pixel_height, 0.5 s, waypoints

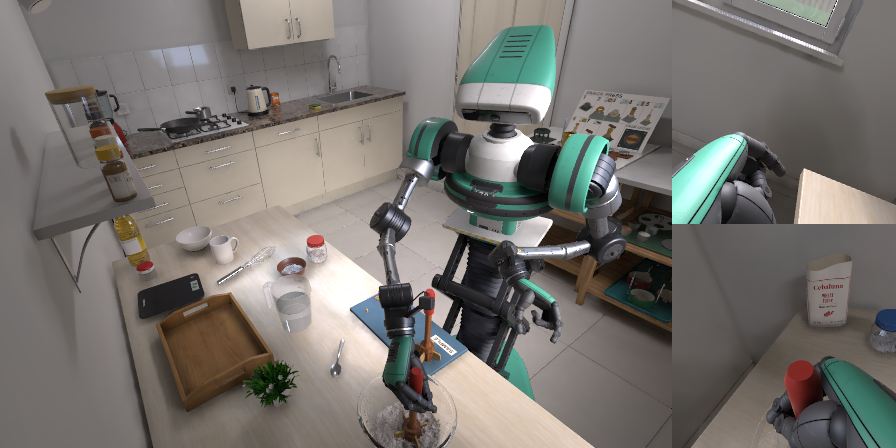R 128 687 466, 55 72 -41, -69 12 -72, 0, tips 15 49 122, 24 49 125, 6 47 124, -10 43 55, -22 42 51. L 428 714 658, -37 57 -73, -89 1 45, 38, tips 15 -10 124, 15 -83 125, 6 -43 74, -10 -40 66, -21 -39 60. Base. Camera 855, -4 49 87, 100 8 0

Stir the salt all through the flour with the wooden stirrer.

R409393165499521500500t503529483i495483491m498484490r500500500l500500500 L535332141500500500499t500500500i500500500m500500500r500500500l500500499 B500500500
